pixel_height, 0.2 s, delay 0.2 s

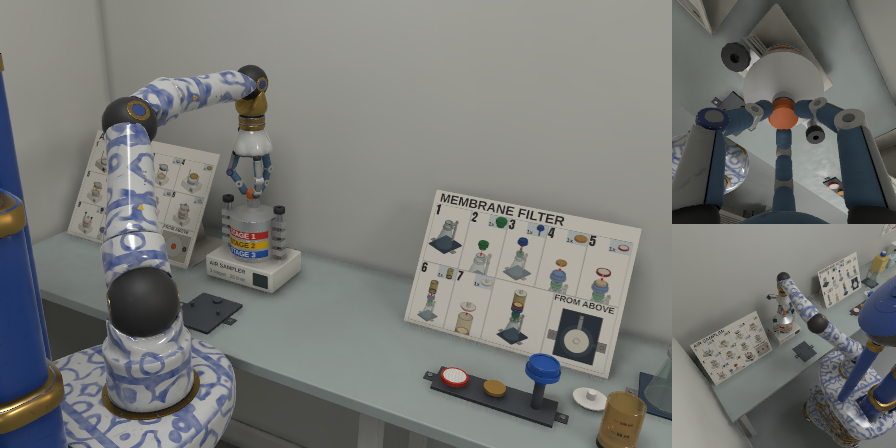R -175 500 1360, 0 100 1, 99 0 -14, 25, tips 0 -21 146, 18 10 146, -18 10 145. Base. Camera 724, 2 39 92, 100 -4 0

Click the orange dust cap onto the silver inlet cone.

R253193214500500500485t500520490i474485482m526485482 B500500500
